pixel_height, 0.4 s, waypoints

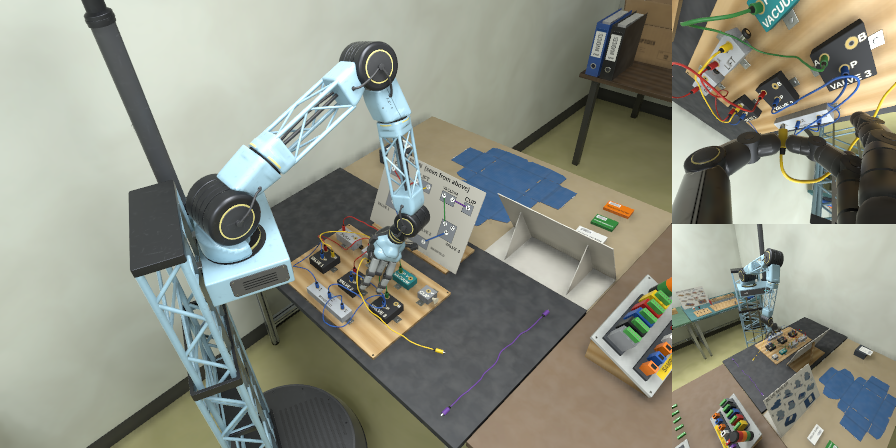R -18 1193 1158, -49 84 24, -1 27 -96, 5, tips 0 -16 158, 30 95 176, 0 12 161, -30 95 176. Camera 1393, -7 66 75, 99 11 0

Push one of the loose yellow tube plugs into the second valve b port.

R362263134479532528495t500513492i500500500m500480487r500500500
